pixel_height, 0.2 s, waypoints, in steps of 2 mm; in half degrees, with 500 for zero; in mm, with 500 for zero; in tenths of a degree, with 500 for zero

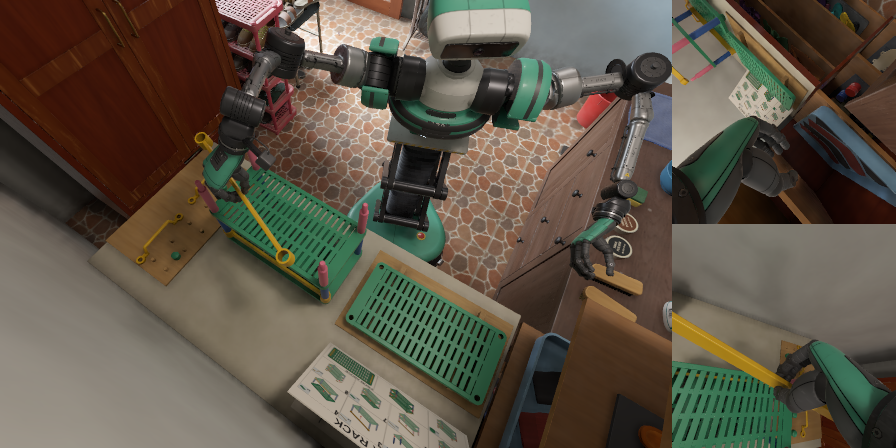R -214 627 402, 12 98 13, -83 17 -54, 4, tips 15 36 124, 24 54 125, 7 55 126, -10 43 56, -22 42 51. L 684 807 277, 15 19 -97, 94 -33 8, 34, tips 15 -23 125, 21 -71 125, 4 -71 125, -12 -72 122, -27 -74 109. Base. Camera 1820, 1 89 46, 100 -1 0

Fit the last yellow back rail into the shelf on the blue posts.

R245202596500477496496t501507498i499496498m499496498r500499500l500500500 L597272507500500500499t500500500i500499500m500500500r500501500l500500500 B500500500
